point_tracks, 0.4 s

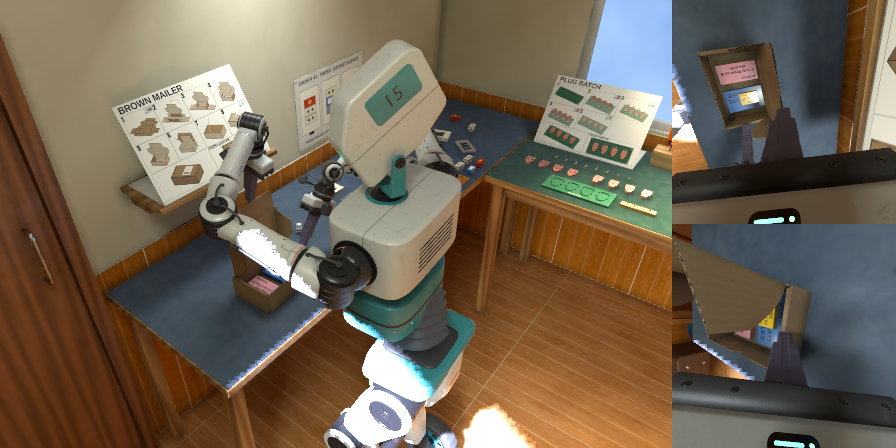R -110 68 1764, -38 91 18, 52 5 85, 0. L -253 -82 1608, -13 68 72, -78 -52 34, 0. Base. Camera 1167, -4 -81 -58
0: (314.8, 210.2, 1.743)
1: (299.1, 244.0, 1.755)
2: (302.6, 244.1, 1.772)
10: (249.9, 164.3, 1.522)
11: (246.7, 193.4, 1.612)
12: (251.7, 196.8, 1.605)
base: (0.000, 0.000, 0.000)

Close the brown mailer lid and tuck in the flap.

0: (315.0, 215.5, 1.754)
1: (300.2, 249.2, 1.770)
2: (303.8, 249.1, 1.787)
10: (248.8, 165.0, 1.527)
11: (245.8, 194.0, 1.617)
12: (250.8, 197.4, 1.610)
